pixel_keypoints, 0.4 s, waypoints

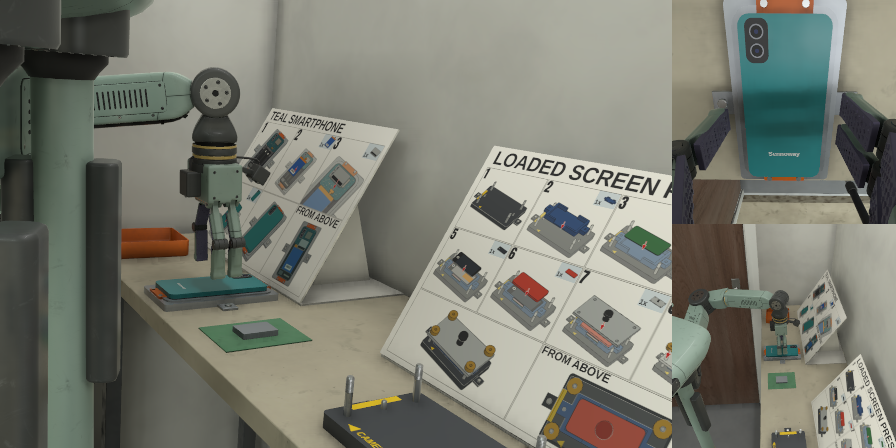R -181 54 1084, -5 97 22, 52 21 -82, 84. Base. Camera 333, 8 -98 -19

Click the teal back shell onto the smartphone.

R367374469364473501402513476 B499500500
